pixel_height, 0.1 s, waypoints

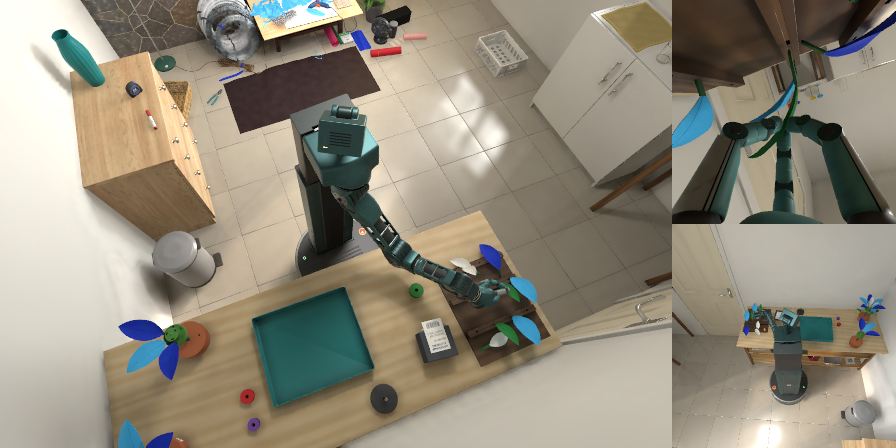R 623 1353 325, 89 35 28, 5 -70 72, 3, tips 0 -10 152, 8 4 152, -9 5 151. Base. Camera 1478, -1 92 40, 100 1 0

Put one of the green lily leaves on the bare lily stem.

R504287136500500500497t500509496i493494496m506495497 B500500500
